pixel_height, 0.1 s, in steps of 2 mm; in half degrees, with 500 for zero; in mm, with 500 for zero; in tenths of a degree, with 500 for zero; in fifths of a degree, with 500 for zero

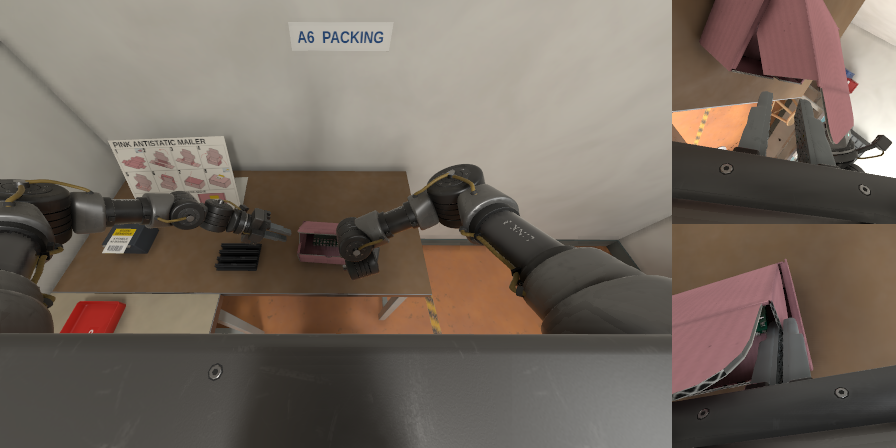R 74 691 362, 5 74 67, 99 4 -11, 2. L -164 649 365, 79 61 5, 58 -77 27, 22. Base. Head 0 58. Camera 1619, 0 85 53, 100 0 0

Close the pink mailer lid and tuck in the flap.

R357241464500500500501 L283232490472497468500 B500500500
